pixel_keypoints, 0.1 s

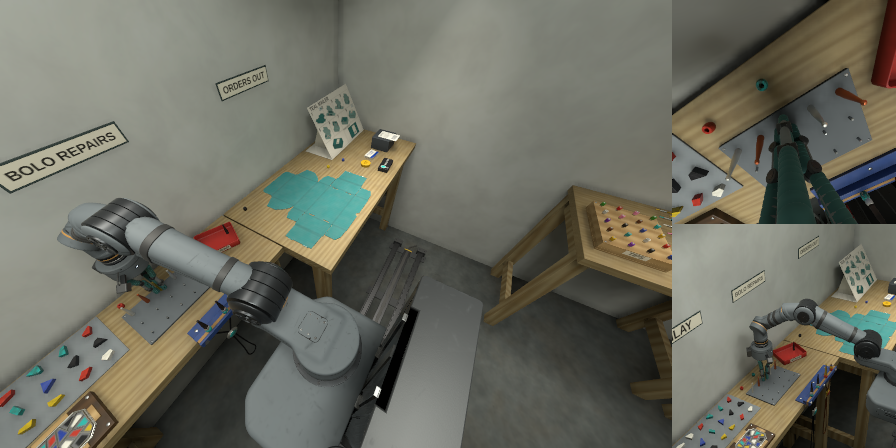R -609 217 779, 1 65 76, 34 -71 61, 11. Base. Camera 1598, 0 -66 -75

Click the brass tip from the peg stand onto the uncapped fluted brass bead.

R299566494320595499325588491 B500500500
